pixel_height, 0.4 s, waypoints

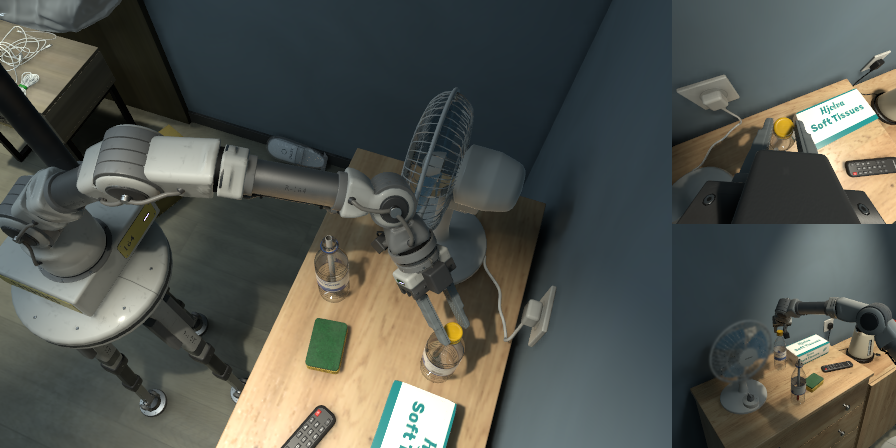R 148 808 267, 41 77 -49, -77 0 -64, 31. Camera 1032, -3 87 49, 100 4 0

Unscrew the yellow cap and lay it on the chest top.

R451327223500500500469
